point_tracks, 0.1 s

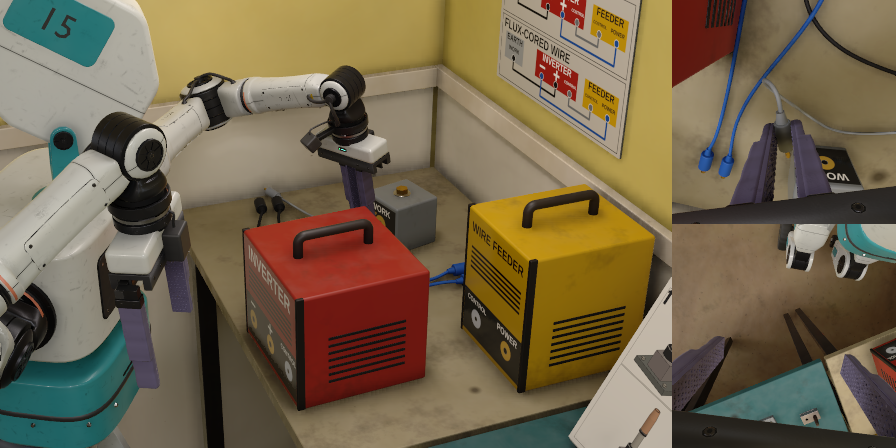R -200 134 1313, 6 83 55, 16 -55 82, 128. L 49 -16 2018, 15 82 56, -74 -28 61, 16. Base. Camera 1066, 0 -88 -47
0: (148.5, 253.3, 1.247)
1: (145.3, 379.1, 1.252)
2: (181.6, 299.0, 1.373)
10: (353.0, 157.4, 1.952)
11: (354.6, 211.2, 2.029)
12: (370.0, 216.8, 2.007)
base: (0.000, 0.000, 0.000)

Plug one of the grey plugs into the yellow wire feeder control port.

0: (148.8, 253.5, 1.247)
1: (145.5, 379.3, 1.252)
2: (181.7, 299.0, 1.373)
10: (378.0, 166.5, 1.920)
11: (385.6, 222.4, 1.991)
12: (392.2, 226.6, 1.976)
